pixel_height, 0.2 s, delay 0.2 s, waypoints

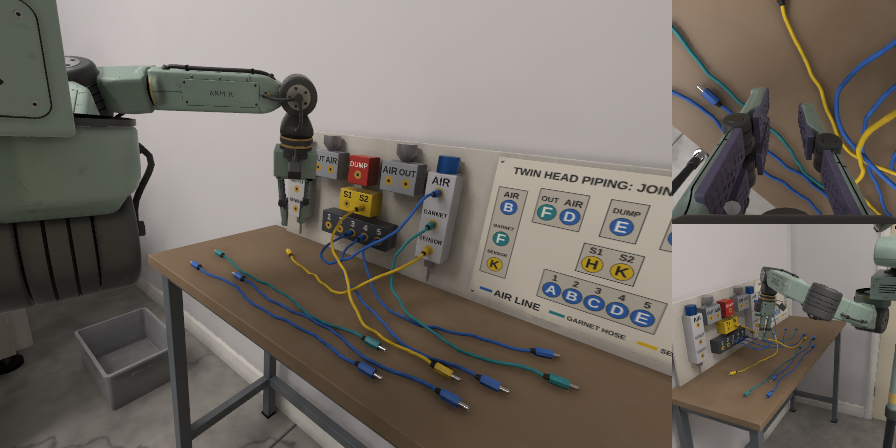R -77 194 679, -2 98 20, 100 0 10, 24. Base. Camera 353, 2 29 96, 100 -8 0

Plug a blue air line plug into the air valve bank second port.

R268227129500442500500 B500500500
